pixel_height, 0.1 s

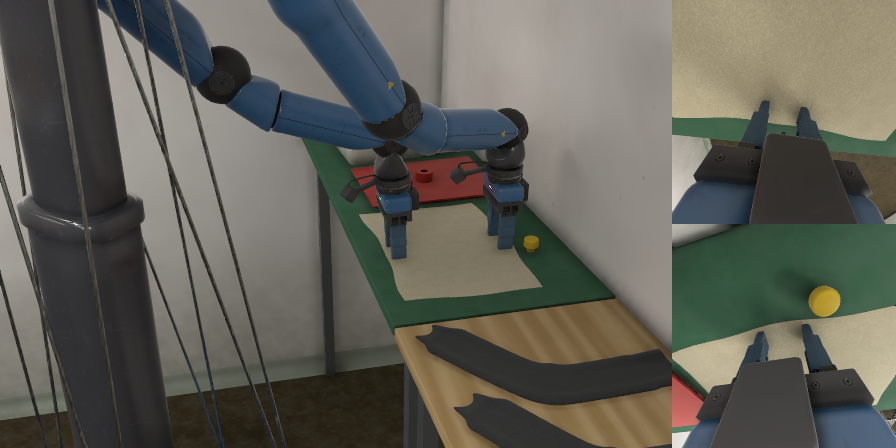R 302 731 1419, 0 100 0, 15 0 -99, 50. L 95 731 1385, 5 100 1, 15 0 -99, 41. Base. Camera 744, -1 44 90, 100 3 0

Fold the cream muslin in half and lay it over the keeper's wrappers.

R499237010501500500490 L395247011500500500490
